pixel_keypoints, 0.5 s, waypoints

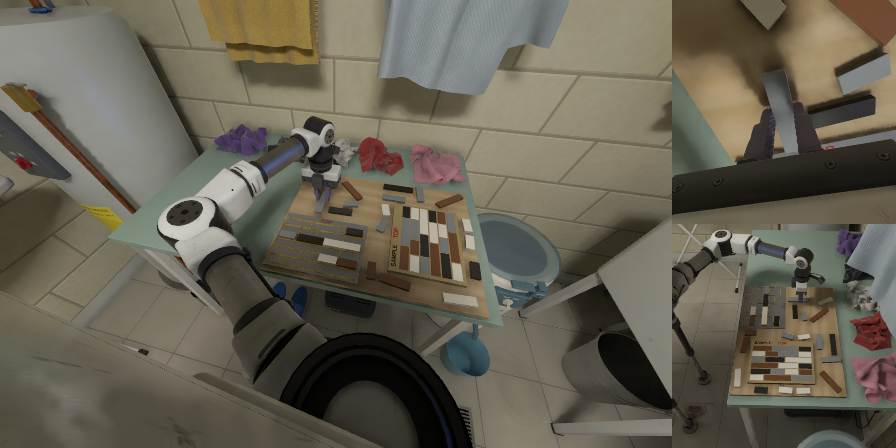R -43 -87 739, 0 66 75, 96 20 -18, 22. Base. Camera 1324, 0 -65 -76

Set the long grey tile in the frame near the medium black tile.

R485409448484456455490459455 B500500500
